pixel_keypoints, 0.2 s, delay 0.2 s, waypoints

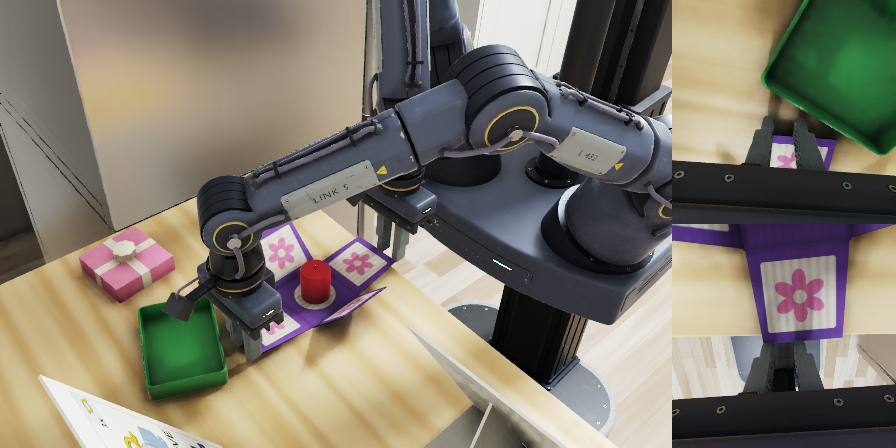R 84 36 1080, -3 77 64, -69 -48 54, 20. L -118 157 932, 0 75 66, -69 -48 54, 20. Base. Camera 749, 1 -76 -65

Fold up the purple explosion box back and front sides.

R561432495561539494544521492 L400575495402656498421682498 B500500500
